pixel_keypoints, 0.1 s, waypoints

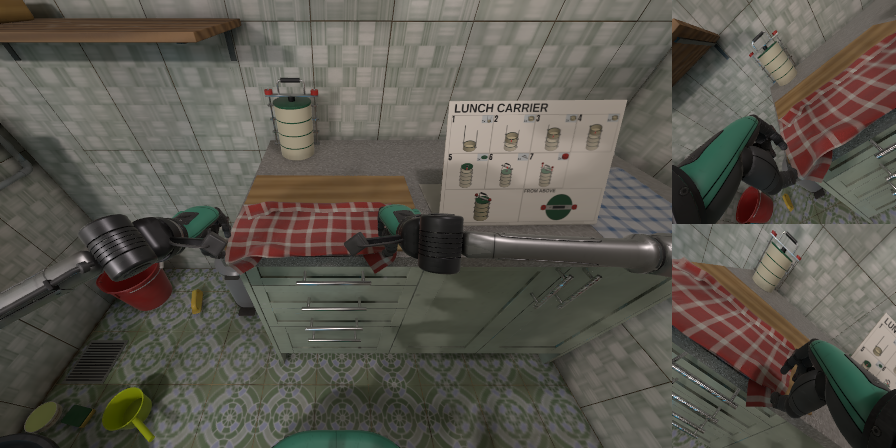R 102 39 522, -2 53 85, -8 -85 53, 18, tips 15 24 125, 15 70 125, 6 44 74, -10 40 66, -21 39 60. L -238 40 517, 3 52 85, -3 85 -52, 18, tips 15 -24 124, 15 -70 125, 6 -43 74, -10 -40 66, -21 -39 60. Base. Head 0 40. Camera 1363, 0 -72 -69

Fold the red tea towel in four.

R560483488548542494545514497t500500499i500501500m500500499r500500500l500500500 L356485489384543495390514498t500500500i500500500m500500500r500500500l501500499 B500500500 E495500
